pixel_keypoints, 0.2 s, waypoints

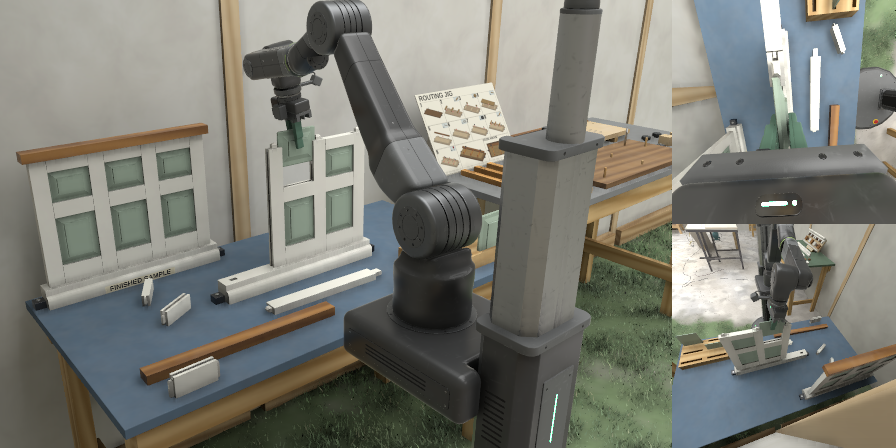R -102 -212 1734, 13 88 46, 62 28 -73, 12. Base. Camera 821, 0 -93 -37

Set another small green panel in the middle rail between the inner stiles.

R454331507459394504463396510 B500500500
